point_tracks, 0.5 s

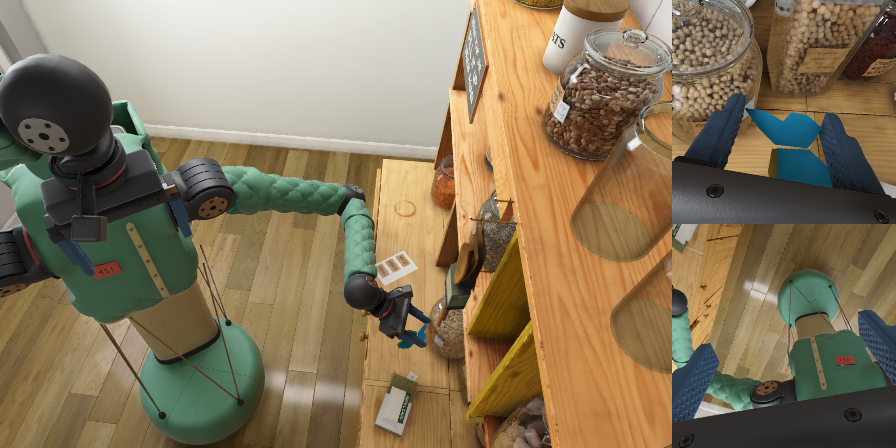R -249 26 569, 0 63 78, -87 38 -31, 110. L 226 280 1183, 79 54 30, -29 74 -60, 59. Camera 2125, 0 -63 -78
0: (97.1, 175.5, 0.475)
1: (186.3, 224.0, 0.589)
2: (81.3, 265.0, 0.548)
10: (387.2, 308.1, 1.148)
11: (419.3, 344.3, 1.159)
12: (424.5, 317.3, 1.207)

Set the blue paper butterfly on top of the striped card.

0: (96.8, 175.4, 0.475)
1: (186.2, 223.9, 0.589)
2: (81.3, 265.0, 0.548)
10: (379.5, 352.5, 1.162)
11: (410.2, 389.2, 1.171)
12: (417.0, 361.5, 1.218)
